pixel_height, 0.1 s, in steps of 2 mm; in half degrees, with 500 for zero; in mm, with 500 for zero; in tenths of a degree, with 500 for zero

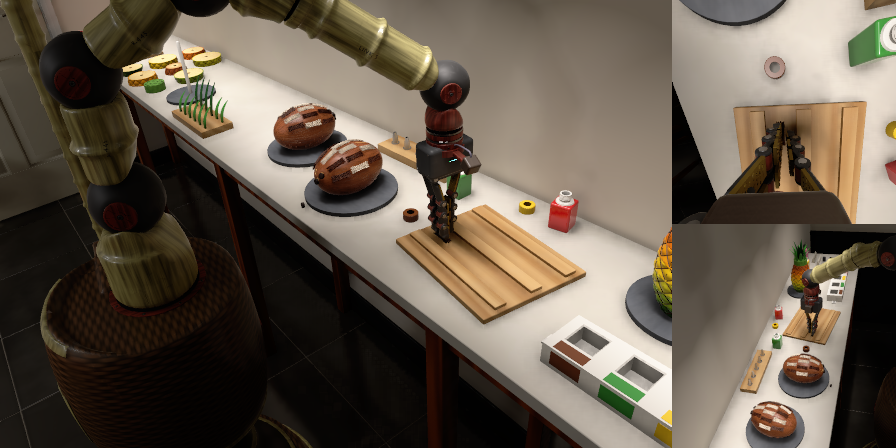R 144 619 892, 0 100 0, 90 0 44, 6. Base. Camera 1510, -6 55 83, 99 11 0

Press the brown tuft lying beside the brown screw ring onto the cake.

R442221450500500500513 B500500500
